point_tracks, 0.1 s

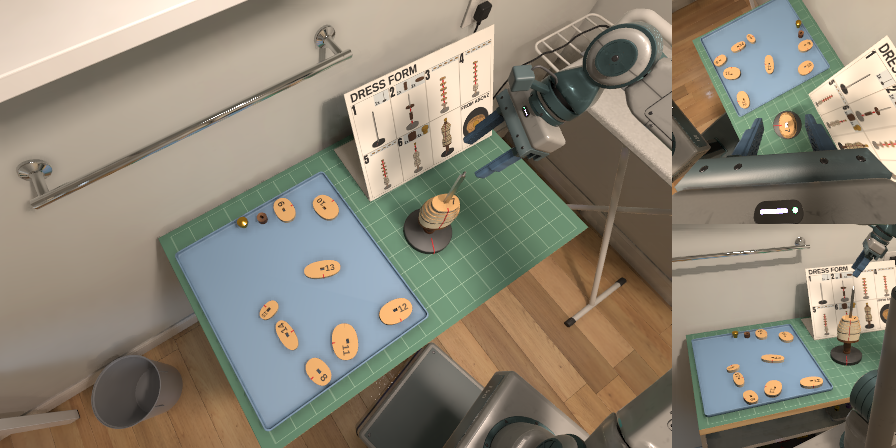R 241 -117 625, -49 40 77, -16 -92 37, 58. Camera 893, 1 -38 -92
0: (543.1, 108.2, 0.532)
1: (484.3, 173.5, 0.610)
2: (470.5, 134.6, 0.639)

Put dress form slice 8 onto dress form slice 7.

0: (534.2, 111.0, 0.537)
1: (478.5, 176.2, 0.615)
2: (463.6, 137.7, 0.644)
